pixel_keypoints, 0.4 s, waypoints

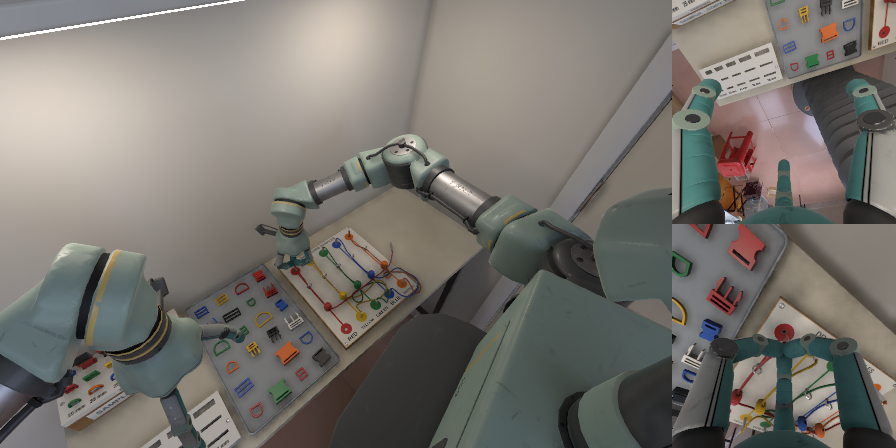R -122 114 884, -6 67 74, 71 -49 50, 0, tips 0 -9 133, 8 4 132, -5 3 134. L -204 223 433, 1 69 73, 62 -57 54, 142, tips 0 82 147, 71 -41 147, -71 -41 147. Base. Camera 1537, -1 -69 -73

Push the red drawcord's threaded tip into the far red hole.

R447518498450561497455555496t500505497i496498497m506496495 L320682500401666500302812500 B500500500
